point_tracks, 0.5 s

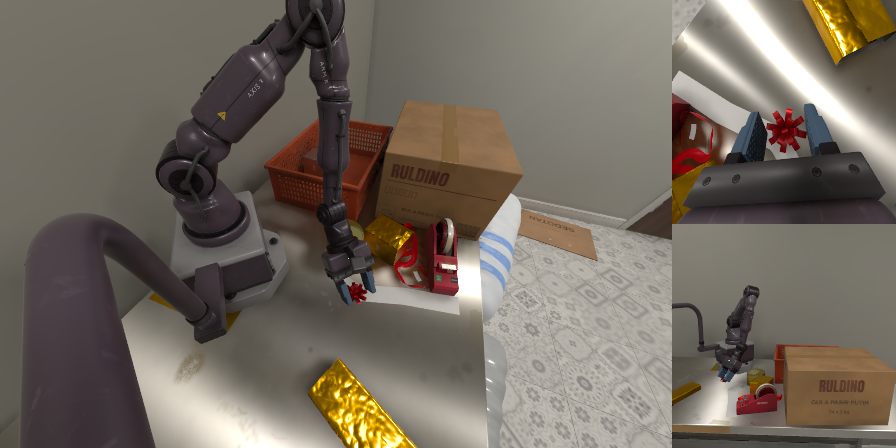R 47 147 489, 31 94 16, -88 34 -32, 48. Camera 527, 0 -69 -72
0: (340.0, 239.3, 0.470)
1: (369.7, 283.6, 0.500)
2: (343.1, 297.3, 0.478)

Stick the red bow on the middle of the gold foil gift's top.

0: (352.2, 201.0, 0.491)
1: (383.9, 241.9, 0.524)
2: (362.0, 256.4, 0.498)
